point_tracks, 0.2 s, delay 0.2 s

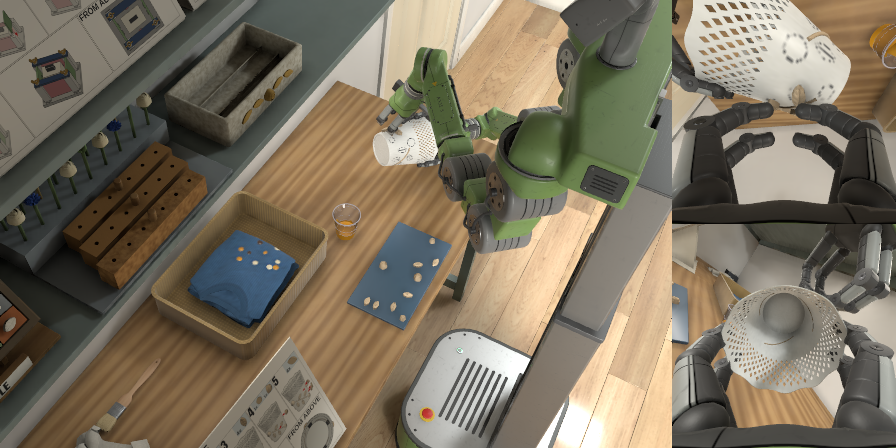R 227 -225 2029, -89 24 -40, -23 -97 -8, 112, tips 18 -65 147, 18 63 147, -18 64 147, -18 -62 147. L 149 -268 1968, -29 40 87, -64 60 -49, 21, tips 19 18 130, 18 -18 131, -18 -18 130, -18 18 130. Base. Camera 1606, 3 -62 -78
0: (455.6, 131.4, 2.076)
1: (424.4, 163.6, 2.034)
2: (413.8, 115.7, 2.024)
3: (0.018, -0.065, 0.147)
4: (0.018, 0.063, 0.147)
5: (-0.018, 0.064, 0.147)
6: (-0.018, -0.062, 0.147)
10: (408.8, 95.7, 1.863)
11: (387.1, 125.0, 1.958)
12: (396.4, 116.7, 1.977)
13: (0.019, 0.018, 0.130)
14: (0.018, -0.018, 0.131)
15: (-0.018, -0.018, 0.130)
16: (-0.018, 0.018, 0.130)
base: (0.000, 0.000, 0.000)

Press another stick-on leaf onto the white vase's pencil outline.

0: (455.3, 131.3, 2.076)
1: (423.5, 160.6, 2.032)
2: (414.3, 118.1, 2.023)
3: (0.018, -0.035, 0.150)
4: (0.021, 0.025, 0.148)
5: (-0.015, 0.023, 0.148)
6: (-0.015, -0.025, 0.148)
10: (408.5, 98.3, 1.854)
11: (386.8, 127.6, 1.949)
12: (396.1, 119.3, 1.968)
14: (0.018, -0.019, 0.131)
15: (-0.018, -0.017, 0.130)
